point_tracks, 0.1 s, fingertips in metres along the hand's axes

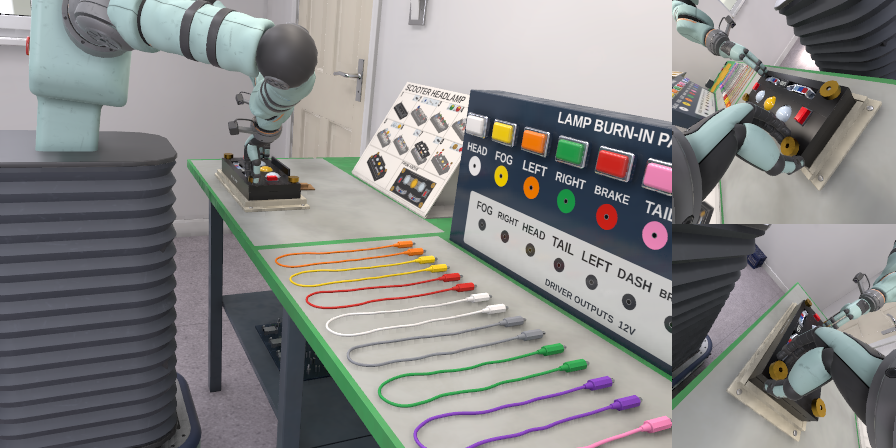R -182 -102 1268, -6 95 31, -35 -31 88, 33, tips 13 16 104, 18 62 105, 4 62 105. L -193 -187 1523, -7 94 32, -15 -33 93, 33, tips 13 -16 104, 17 -62 105, 3 -62 105. Base. Camera 381, 7 -95 -31
0: (253.3, 121.6, 1.231)
1: (255.0, 179.4, 1.245)
2: (249.7, 173.6, 1.292)
3 thumb: (0.013, 0.016, 0.104)
4 index: (0.018, 0.062, 0.105)
5 middle: (0.004, 0.062, 0.105)
10: (263.2, 106.0, 1.484)
11: (261.4, 149.8, 1.548)
12: (262.0, 154.1, 1.498)
13 thumb: (0.013, -0.016, 0.104)
14 index: (0.017, -0.062, 0.105)
15 middle: (0.003, -0.062, 0.105)
base: (0.000, 0.000, 0.000)

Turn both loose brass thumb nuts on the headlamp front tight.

0: (253.7, 121.2, 1.232)
1: (258.9, 178.8, 1.249)
2: (246.8, 173.4, 1.289)
3 thumb: (0.012, 0.016, 0.104)
5 middle: (0.004, 0.063, 0.105)
10: (262.7, 105.8, 1.483)
11: (257.1, 149.7, 1.543)
12: (266.0, 154.0, 1.501)
